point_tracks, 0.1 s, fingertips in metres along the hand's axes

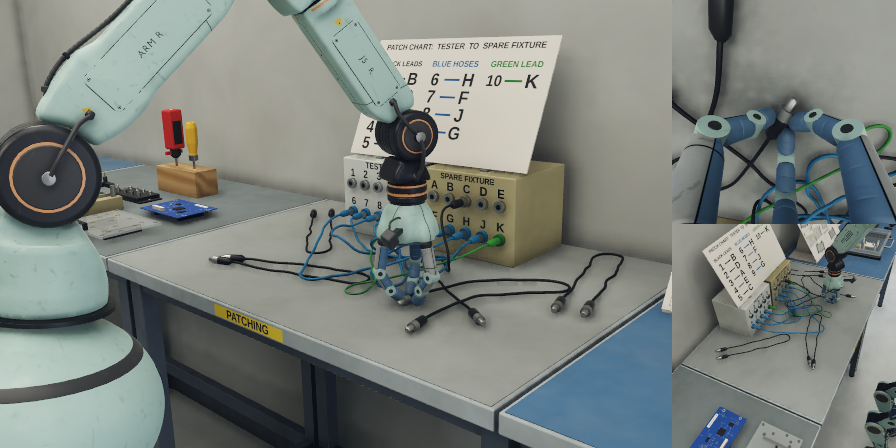R 114 109 1120, 4 96 26, -62 -18 77, 12, tips 0 -17 146, 9 8 144, -9 8 144. Base. Camera 415, -4 -96 -26
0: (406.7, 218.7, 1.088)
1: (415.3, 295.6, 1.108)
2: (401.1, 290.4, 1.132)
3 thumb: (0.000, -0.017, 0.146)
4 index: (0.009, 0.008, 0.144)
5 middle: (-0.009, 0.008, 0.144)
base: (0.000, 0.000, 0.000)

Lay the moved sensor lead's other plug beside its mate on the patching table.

0: (406.8, 211.8, 1.085)
1: (412.5, 288.1, 1.109)
2: (403.6, 284.9, 1.125)
3 thumb: (0.000, -0.009, 0.143)
4 index: (0.007, 0.003, 0.142)
5 middle: (-0.006, 0.003, 0.142)
